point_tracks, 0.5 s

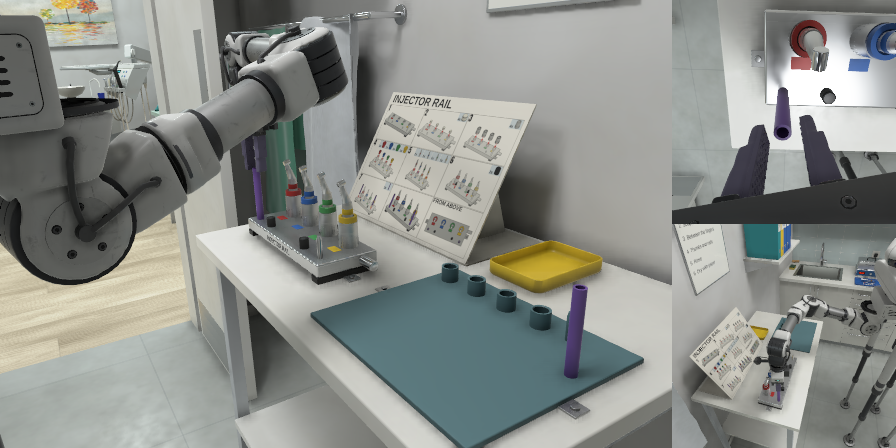R -165 -122 1090, 5 95 32, 70 19 -69, 28. Base. Camera 370, -5 -95 -32
0: (248.9, 103.8, 1.052)
1: (247.7, 162.2, 1.106)
2: (261.7, 165.0, 1.073)
base: (0.000, 0.000, 0.000)

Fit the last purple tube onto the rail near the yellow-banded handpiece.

0: (268.5, 83.9, 0.977)
1: (266.4, 147.5, 1.032)
2: (281.8, 150.0, 0.999)
